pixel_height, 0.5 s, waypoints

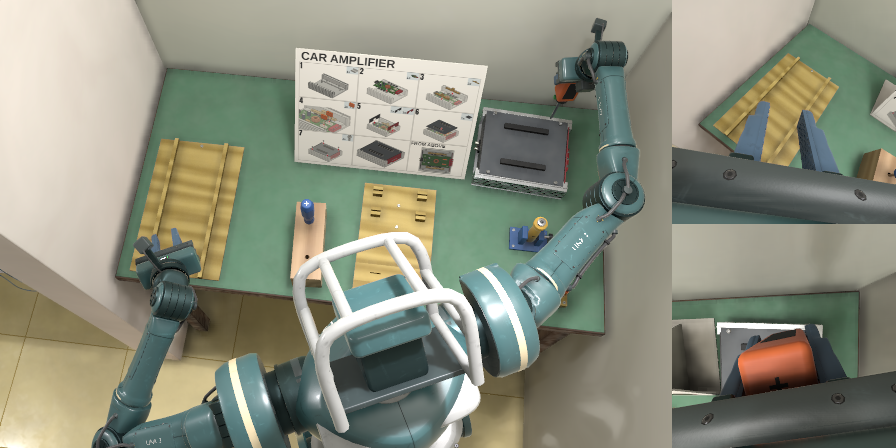R 509 1309 845, -2 93 37, 100 0 5, 42. L -361 1257 448, -28 58 77, 94 0 34, 30. Base. Camera 1539, -1 93 35, 100 2 0

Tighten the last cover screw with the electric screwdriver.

R520074236500463500490 L164237282 B500500500
